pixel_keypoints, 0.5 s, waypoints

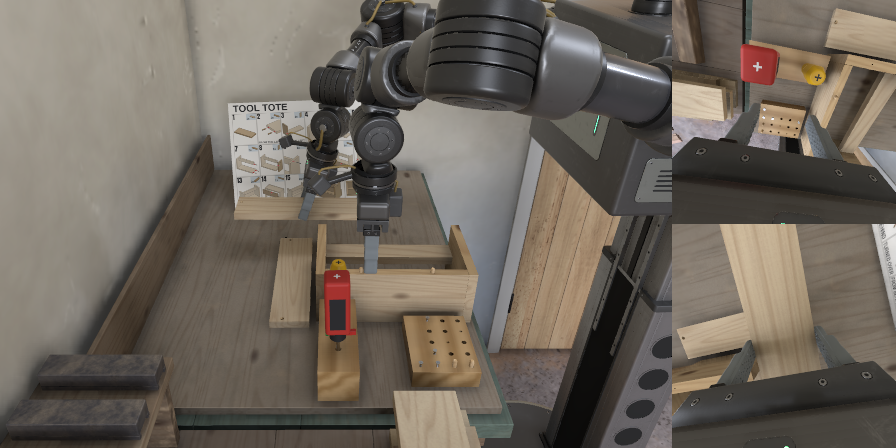R -73 -44 1229, -30 82 48, -1 -51 86, 79. L 56 47 864, 0 86 51, 5 -51 86, 64. Base. Camera 741, 1 -86 -51

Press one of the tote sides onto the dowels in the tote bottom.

R519402417501491423501461421 L504449443503529450503575445 B500500500
